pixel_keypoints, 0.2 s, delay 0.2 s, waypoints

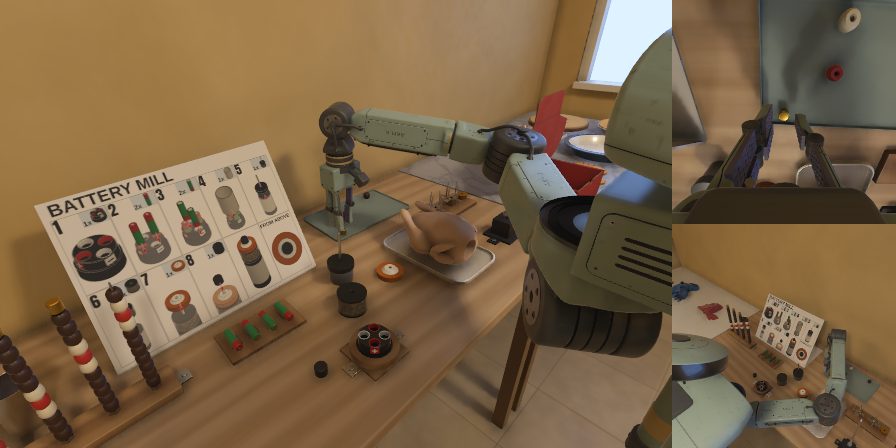R 16 -14 940, 5 86 50, 75 -37 55, 28. Base. Camera 510, -5 -86 -50

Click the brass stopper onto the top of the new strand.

R503431507498501507512491506 B500500500
